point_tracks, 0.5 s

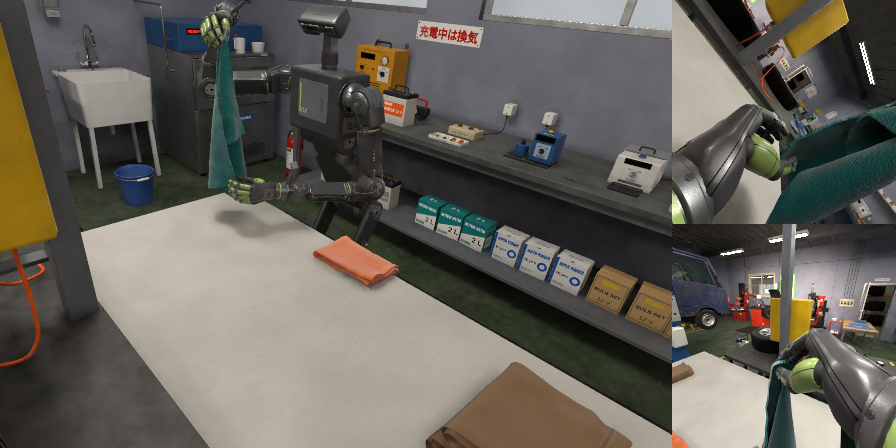R -350 -563 1291, 30 92 -26, -47 -9 -88, 0, tips 16 45 122, 23 59 126, 4 58 127, -13 49 122, -27 51 109. L -345 -149 1438, -93 -33 17, 30 -43 85, 35, tips 15 -23 124, 21 -73 126, 4 -74 125, -12 -74 122, -27 -76 109. Base. Camera 1549, 8 -88 -47
0: (213.4, 10.7, 1.322)
1: (224.4, 42.7, 1.300)
2: (219.9, 39.6, 1.282)
3: (0.016, 0.045, 0.122)
4: (0.023, 0.059, 0.126)
5: (0.004, 0.058, 0.127)
6: (-0.013, 0.049, 0.122)
7: (-0.027, 0.051, 0.109)
10: (266.4, 190.9, 1.418)
11: (239.0, 177.2, 1.461)
12: (230.9, 182.6, 1.414)
13: (0.015, -0.023, 0.124)
14: (0.021, -0.073, 0.126)
15: (0.004, -0.074, 0.125)
16: (-0.012, -0.074, 0.122)
17: (-0.027, -0.076, 0.109)
base: (0.000, 0.000, 0.000)

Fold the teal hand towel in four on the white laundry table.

0: (213.4, 10.6, 1.322)
1: (224.4, 42.6, 1.300)
2: (219.9, 39.5, 1.282)
3: (0.021, 0.080, 0.099)
4: (0.019, 0.031, 0.112)
5: (0.005, 0.042, 0.119)
10: (262.8, 189.5, 1.420)
11: (235.6, 175.9, 1.464)
12: (227.3, 181.3, 1.416)
13: (0.015, -0.021, 0.125)
14: (0.021, -0.072, 0.125)
15: (0.004, -0.073, 0.125)
16: (-0.012, -0.072, 0.122)
17: (-0.027, -0.074, 0.109)
